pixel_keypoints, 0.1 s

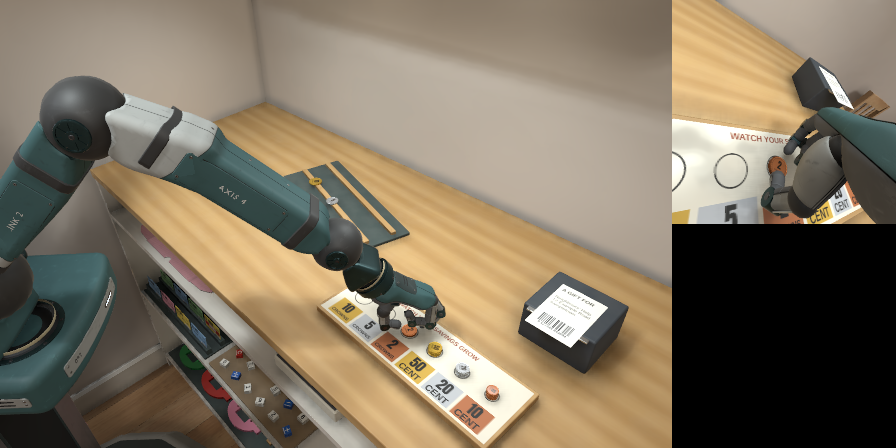R 125 179 873, 5 80 60, 100 -6 -2, 15, tips 18 25 107, 17 68 108, 7 43 71. Camera 694, -6 -80 -60

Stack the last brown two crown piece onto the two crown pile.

R572564501557644500581642501t500500500i500500500m500501503
